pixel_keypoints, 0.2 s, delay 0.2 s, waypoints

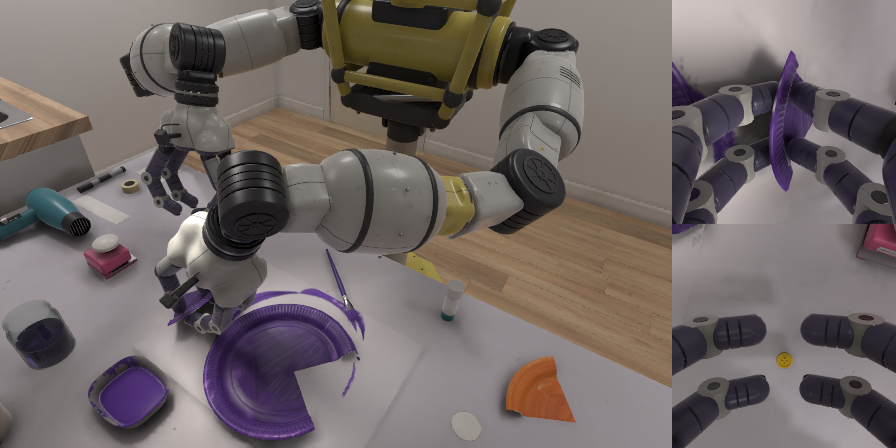R -312 -22 886, -14 93 35, -95 -22 21, 27, tips 29 -26 211, 29 26 210, -29 26 210, -29 -26 211. L -252 143 741, -44 53 73, -74 -67 4, 3, tips 29 18 234, 29 -11 234, -29 -12 234, -29 16 234. Camera 610, 2 -79 -61

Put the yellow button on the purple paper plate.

R360404500369488499349480501t500500500i500501500m500500500r500500500 L373563499352598502375628494t500514501i500479501m500480501r500517501
